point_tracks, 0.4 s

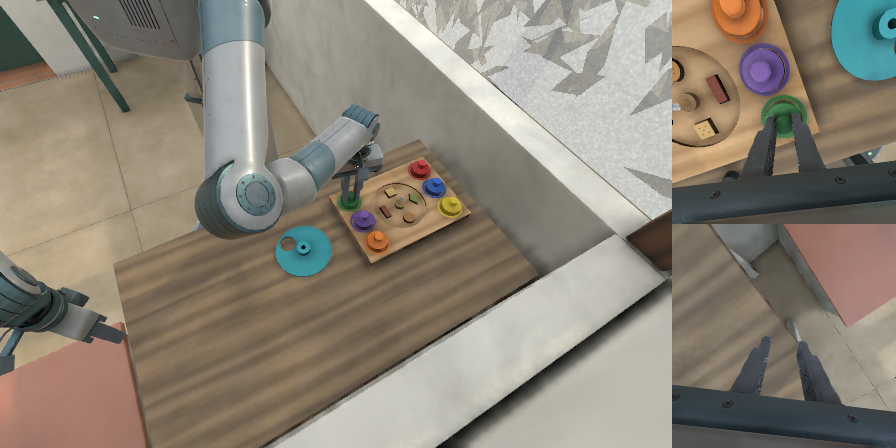R -476 227 666, -3 50 87, -96 -26 11, 38. L 41 -82 905, -3 49 87, -96 21 -16, 22. Base. Camera 804, 3 -50 -87
0: (66.1, 318.4, 0.562)
1: (118.7, 336.3, 0.663)
2: (94.1, 328.0, 0.670)
10: (353.1, 166.3, 0.801)
11: (342.4, 195.3, 0.901)
12: (356.7, 192.3, 0.908)
base: (0.000, 0.000, 0.000)

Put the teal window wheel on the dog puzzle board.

10: (352.6, 165.6, 0.799)
11: (339.8, 195.5, 0.899)
12: (358.9, 191.4, 0.908)
